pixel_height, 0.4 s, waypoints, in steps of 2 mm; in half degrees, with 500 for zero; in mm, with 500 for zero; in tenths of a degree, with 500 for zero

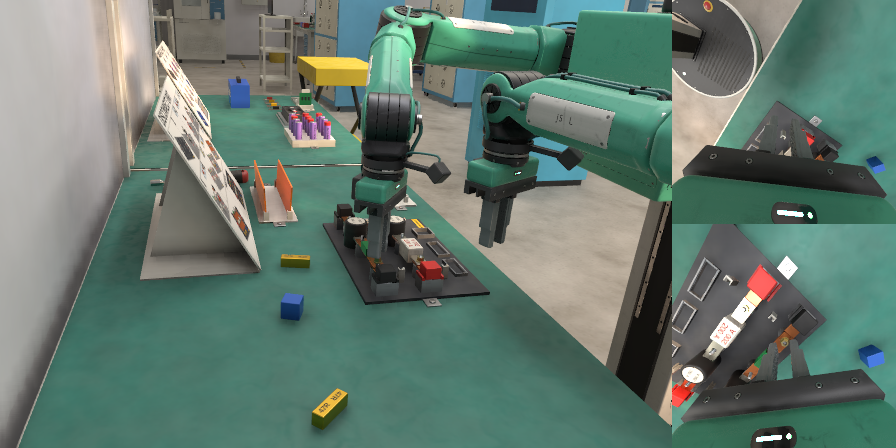R 83 366 813, 0 100 0, -42 0 -91, 18. L 251 323 773, 0 100 0, -78 0 -63, 18. Base. Camera 1229, 2 38 93, 100 -4 0

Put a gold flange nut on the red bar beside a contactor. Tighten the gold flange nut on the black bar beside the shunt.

R381213444500441500500 L461233452500423499500 B500500500
